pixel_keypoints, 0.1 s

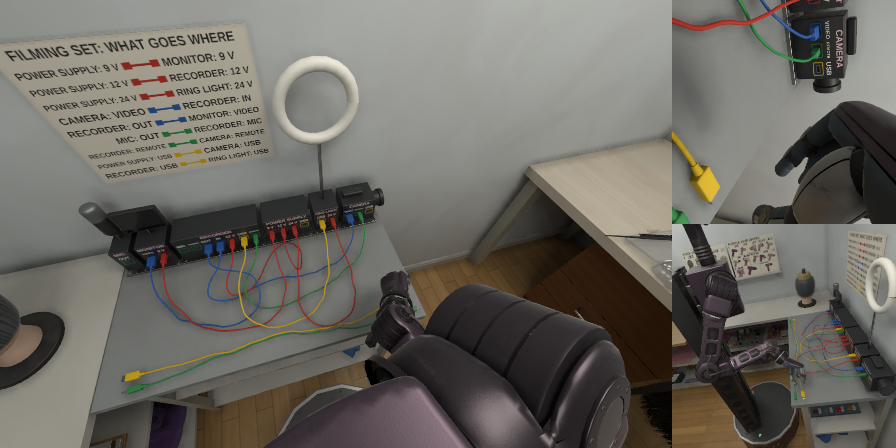R 167 168 661, 60 28 75, -34 -76 56, 15, tips 12 20 104, 13 58 105, 5 36 62, -9 34 55, -18 33 50. Base. Head -35 52. Camera 702, 0 -61 -79

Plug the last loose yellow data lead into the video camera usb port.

R542599555566612554561598547t500501500i500500500m500500500l500500500 B500500500 E500500
